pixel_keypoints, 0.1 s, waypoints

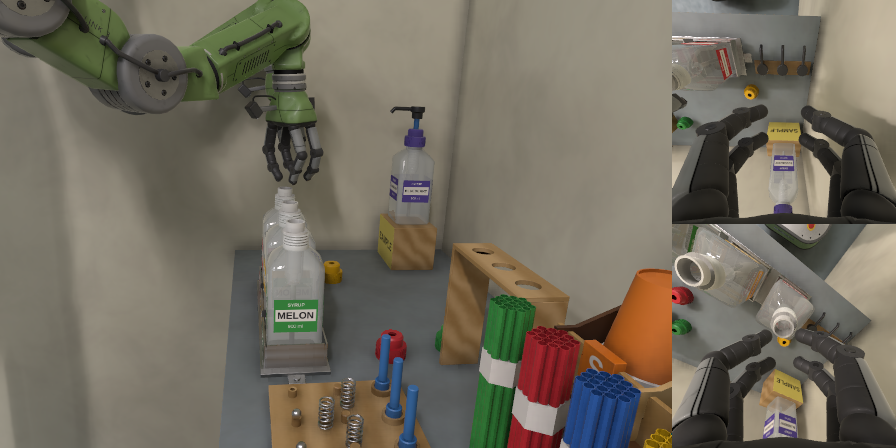R -79 -94 948, 2 95 32, -70 -22 68, 24, tips 18 -20 146, 18 20 147, -18 19 146, -18 -18 146. L -95 -176 1104, 16 94 30, -16 -27 95, 36, tips 18 26 147, 18 -26 146, -18 -26 146, -18 26 146. Base. Camera 1156, 5 -96 -27

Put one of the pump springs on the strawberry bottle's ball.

R456312477467416475449410480t500498500i500502499m500503500r500497500 L445292500455375503457379497t500500500i500499500m500500500r500500500 B500501500
